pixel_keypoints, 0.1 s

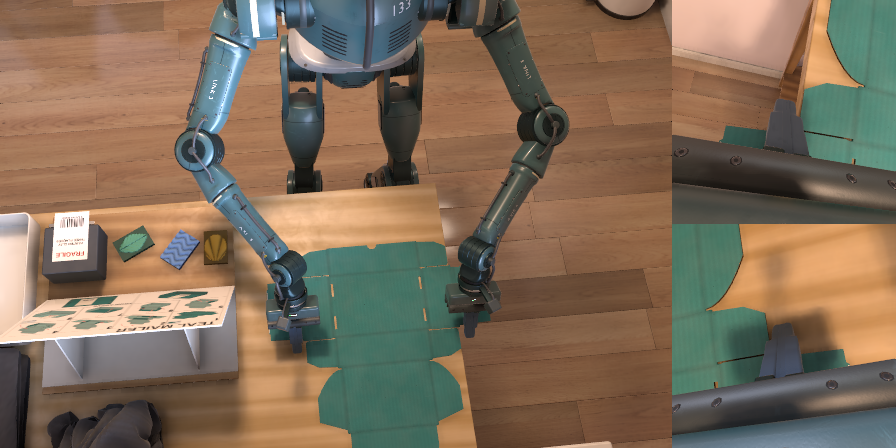R -86 269 1549, 6 85 52, -99 10 -5, 0. L 298 239 1571, 3 85 53, -100 7 -6, 0. Base. Camera 2323, 2 -36 -93

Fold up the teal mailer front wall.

R455609507465670510456672510 L634589506624650509635648509 B500500500
